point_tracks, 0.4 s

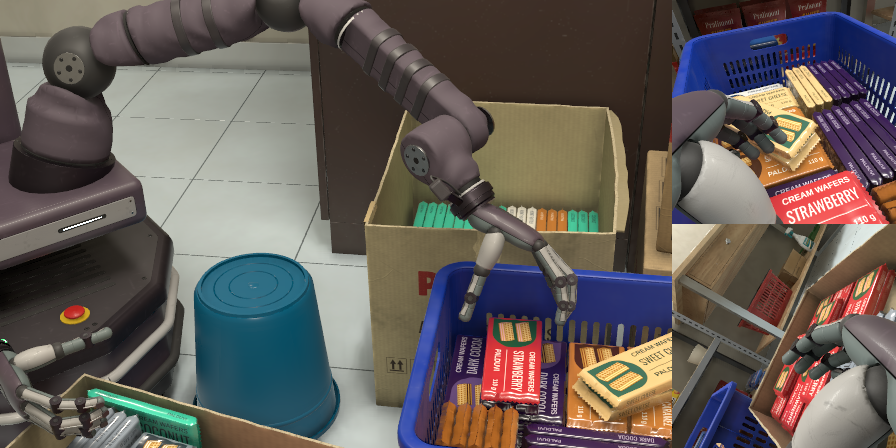R -306 187 1325, 99 -16 1, 10 59 -80, 114, tips 15 -24 137, 21 109 141, 4 109 141, -13 110 136, -28 111 118. L 237 121 1376, 0 100 1, -97 -1 23, 111, tips 15 21 139, 21 -105 141, 3 -105 141, -13 -105 136, -27 -105 121. Camera 1198, -5 -86 -51
0: (6.6, 381.9, 1.324)
1: (102.9, 332.4, 1.379)
2: (93.9, 405.3, 1.271)
3: (0.015, -0.024, 0.137)
4: (0.021, 0.109, 0.141)
5: (0.004, 0.109, 0.141)
6: (-0.013, 0.110, 0.136)
7: (-0.028, 0.111, 0.118)
10: (512.2, 223.5, 1.374)
11: (462.8, 311.5, 1.391)
12: (561.4, 314.3, 1.361)
13: (0.015, 0.021, 0.139)
14: (0.021, -0.105, 0.141)
15: (0.003, -0.105, 0.141)
16: (-0.013, -0.105, 0.136)
17: (-0.027, -0.105, 0.121)

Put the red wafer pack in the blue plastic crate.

0: (6.6, 381.9, 1.324)
1: (102.8, 332.4, 1.379)
2: (93.9, 405.2, 1.271)
10: (475.6, 162.3, 1.366)
11: (428.4, 253.2, 1.360)
12: (528.2, 251.2, 1.348)
13: (0.016, 0.021, 0.139)
15: (0.004, -0.105, 0.141)
17: (-0.028, -0.107, 0.120)
